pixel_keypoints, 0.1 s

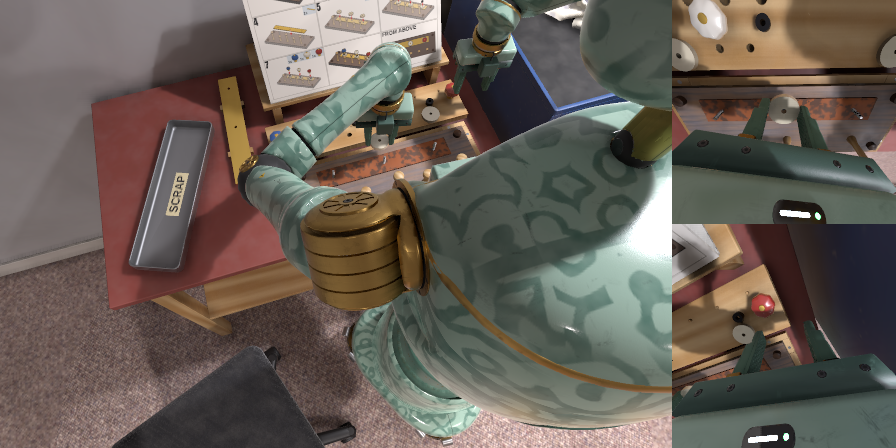R 307 -314 960, 2 38 93, 99 -12 2, 54. L 96 -186 925, 2 39 92, 100 -5 0, 39. Base. Camera 865, -3 -38 -92

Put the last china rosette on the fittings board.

R649232500 L537297518545351516523353516 B500500500
